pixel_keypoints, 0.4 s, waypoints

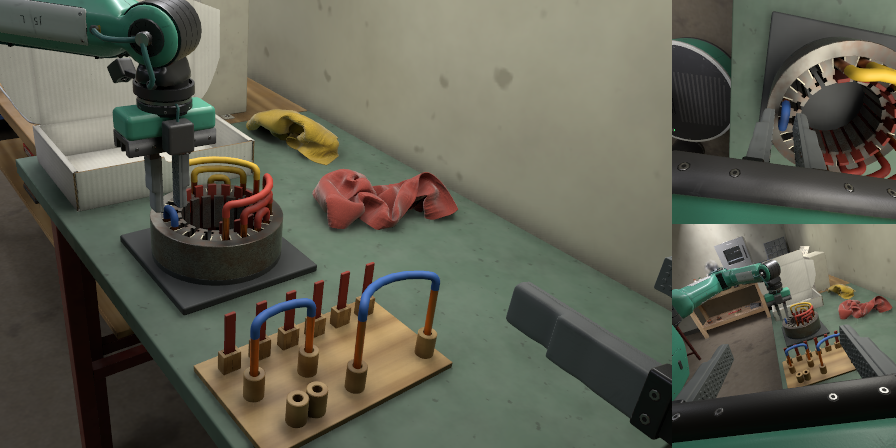R 142 36 332, -51 -40 76, 84 -7 53, 110. L -212 -32 825, -9 88 47, 79 -22 57, 20. Camera 496, 9 -87 -48

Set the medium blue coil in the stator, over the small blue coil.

R927838498690633499847582499 L337261443356406446323412449
